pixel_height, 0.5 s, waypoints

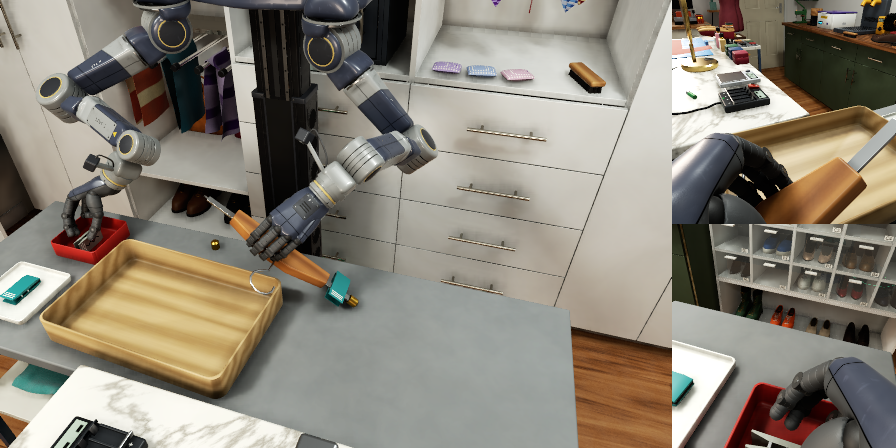R -569 694 873, -16 86 -48, -94 1 33, 32, tips 15 23 124, 24 70 126, 6 70 125, -10 42 64, -22 39 59. L -143 600 737, -61 77 18, 44 14 89, 40, tips 16 -19 124, 21 -73 125, 4 -74 125, -12 -73 122, -28 -69 109. Base. Camera 743, 0 61 79, 100 0 0

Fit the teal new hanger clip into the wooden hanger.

R057221104496469498501t499499500i500500500m500500500r500498502l500500501 L261236144500500500486t502461486i499521495m500513496r500506499l502502499 B500500500
